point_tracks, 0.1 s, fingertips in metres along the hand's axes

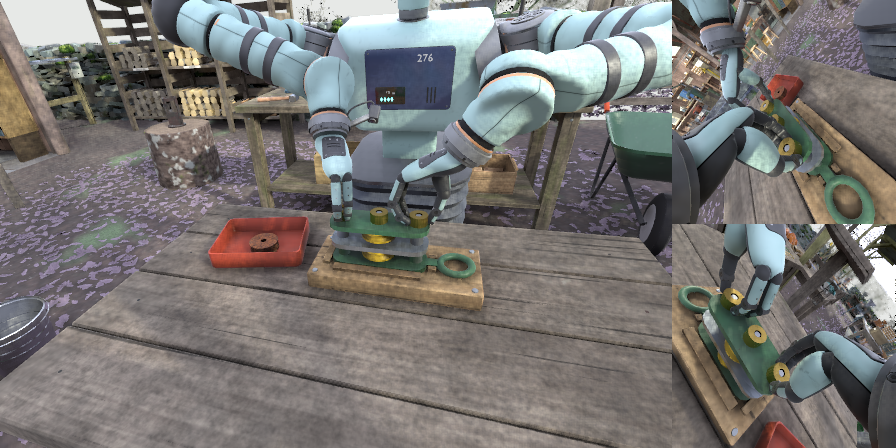R 11 -23 550, 6 86 51, 2 51 -86, 21, tips 9 24 104, 18 57 105, 4 58 104. L 126 -11 515, 7 86 51, 95 10 -30, 21, tips 15 -24 104, 18 -58 105, 3 -57 105. Base. Camera 377, -7 -86 -50
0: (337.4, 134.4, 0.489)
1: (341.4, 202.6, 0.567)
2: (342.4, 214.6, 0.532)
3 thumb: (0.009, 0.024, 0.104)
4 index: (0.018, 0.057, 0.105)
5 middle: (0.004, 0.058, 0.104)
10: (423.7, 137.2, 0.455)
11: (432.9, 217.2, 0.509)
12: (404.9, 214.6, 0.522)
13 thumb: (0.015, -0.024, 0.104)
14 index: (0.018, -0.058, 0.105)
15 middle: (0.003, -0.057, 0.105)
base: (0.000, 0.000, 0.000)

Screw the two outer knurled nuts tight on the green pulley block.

0: (337.4, 134.5, 0.488)
1: (344.0, 205.0, 0.559)
2: (339.4, 212.5, 0.538)
3 thumb: (0.016, 0.040, 0.099)
4 index: (0.017, 0.048, 0.103)
5 middle: (0.004, 0.053, 0.103)
10: (423.4, 136.9, 0.455)
11: (426.5, 217.7, 0.508)
12: (410.7, 213.3, 0.523)
13 thumb: (0.013, -0.033, 0.102)
14 index: (0.017, -0.051, 0.103)
15 middle: (0.004, -0.055, 0.104)
